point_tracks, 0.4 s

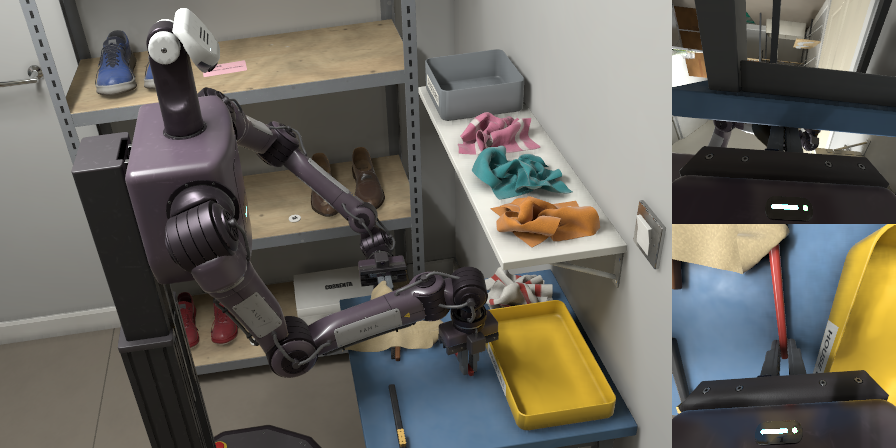R 273 294 1623, 10 82 57, 94 -26 21, 10. L 122 168 1829, 10 56 -82, 99 -12 3, 2. Base. Camera 1207, -9 -82 -57
0: (467.4, 322.0, 1.555)
1: (460.7, 367.4, 1.620)
2: (474.0, 363.1, 1.627)
10: (380.0, 263.9, 1.928)
11: (392.0, 294.6, 1.830)
12: (382.7, 295.8, 1.829)
base: (0.000, 0.000, 0.000)

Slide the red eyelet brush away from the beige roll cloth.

0: (468.9, 325.6, 1.546)
1: (462.5, 370.8, 1.612)
2: (475.0, 367.1, 1.617)
10: (380.0, 263.9, 1.928)
11: (392.3, 294.6, 1.830)
12: (382.4, 295.8, 1.829)
